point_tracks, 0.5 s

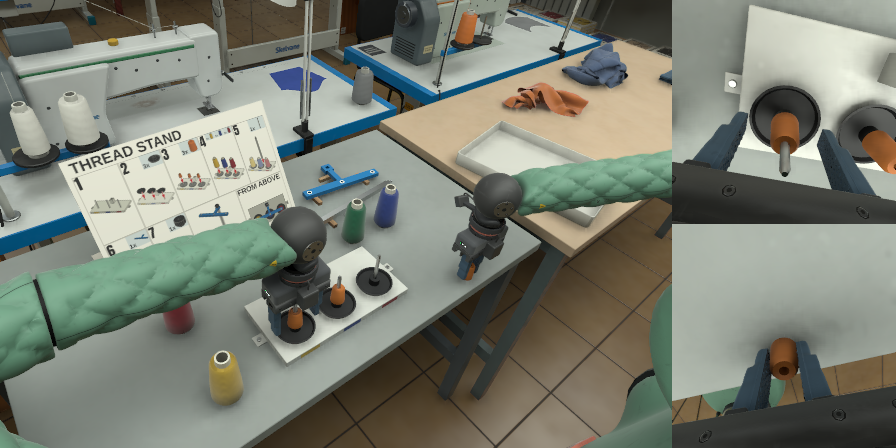R 292 101 1010, -7 74 66, 81 -35 48, 26. L -74 172 839, -8 74 67, 80 -35 48, 72. Base. Camera 745, 8 -74 -67
0: (482.8, 228.9, 0.930)
1: (460.0, 273.0, 0.999)
2: (474.0, 264.7, 1.021)
10: (296.0, 272.6, 0.759)
11: (315.3, 305.5, 0.862)
12: (272.7, 327.9, 0.817)
base: (0.000, 0.000, 0.000)

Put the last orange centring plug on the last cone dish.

0: (475.9, 215.2, 0.896)
1: (453.4, 261.5, 0.966)
2: (466.8, 253.8, 0.986)
10: (294.1, 254.1, 0.724)
11: (314.5, 290.6, 0.826)
12: (269.9, 313.3, 0.781)
